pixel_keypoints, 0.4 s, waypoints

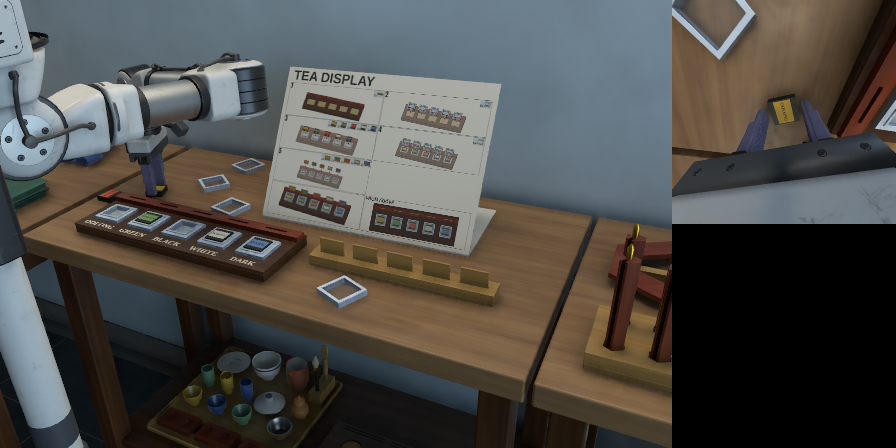R -391 -86 1409, 4 89 46, -9 46 -88, 46. Base. Camera 1377, -4 -89 -46

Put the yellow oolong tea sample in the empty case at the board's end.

R311361500324433494317446506 B500500500
